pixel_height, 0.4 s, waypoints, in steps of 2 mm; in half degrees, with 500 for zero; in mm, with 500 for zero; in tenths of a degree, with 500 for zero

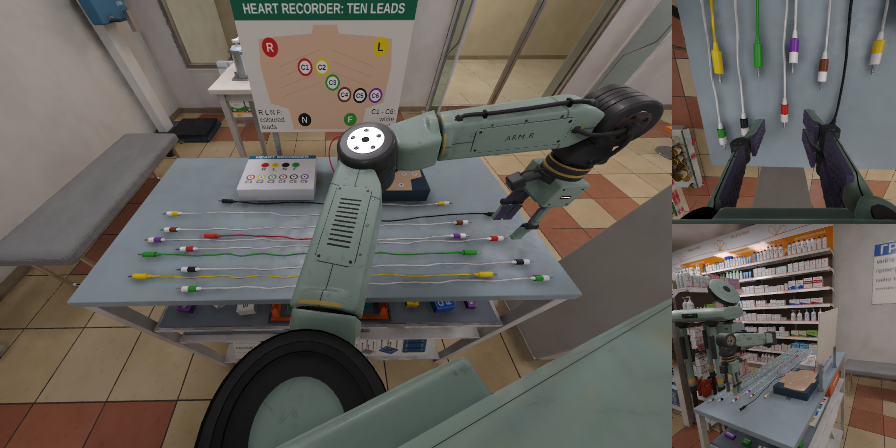R 408 396 337, 0 100 0, -5 0 100, 48. Base. Camera 1344, 0 76 64, 100 0 0

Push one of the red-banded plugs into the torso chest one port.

R507224470500500500469 B500500500
